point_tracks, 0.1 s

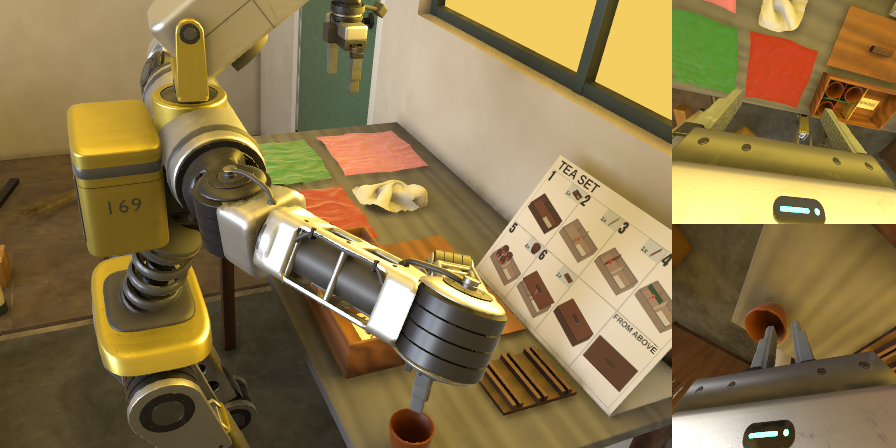R 127 261 947, -14 92 37, 38 -30 88, 22. L 13 -312 1336, -7 84 54, 37 52 -77, 110. Base. Camera 803, 7 -84 -53
0: (435.1, 328.5, 0.902)
1: (415.5, 404.4, 0.929)
2: (422.8, 389.4, 0.965)
10: (345.6, 18.4, 1.272)
11: (353.3, 86.6, 1.286)
12: (330.2, 65.8, 1.386)
base: (0.000, 0.000, 0.000)

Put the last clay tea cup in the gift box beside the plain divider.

0: (433.8, 335.7, 0.907)
1: (414.3, 411.1, 0.933)
2: (421.7, 395.9, 0.970)
